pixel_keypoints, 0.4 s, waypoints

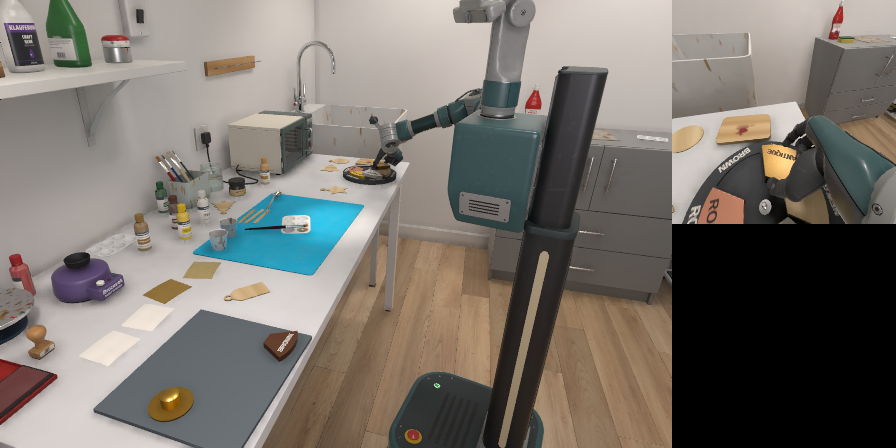R 180 -241 1777, -40 56 72, 74 -27 62, 34, tips 15 12 124, 15 77 125, 6 45 63, -10 43 56, -22 42 51. Base. Camera 554, 1 -91 -41

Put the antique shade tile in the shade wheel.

R559379502540412504547409499t501511499i501490499r500499500l501499500 B500500500
